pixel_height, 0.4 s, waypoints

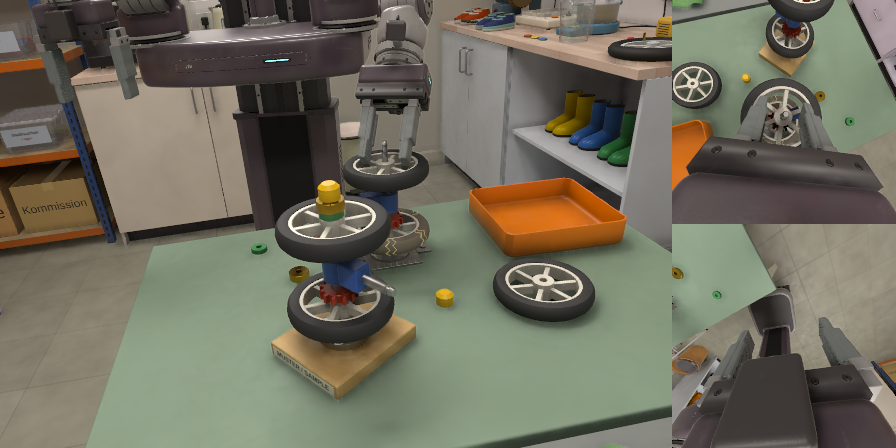R -367 133 763, 0 100 0, -99 0 13, 94. L 47 232 664, -22 76 -61, -94 0 35, 46. Camera 394, -4 45 89, 100 9 0

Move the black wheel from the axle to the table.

R096090261 L384152162500500500464
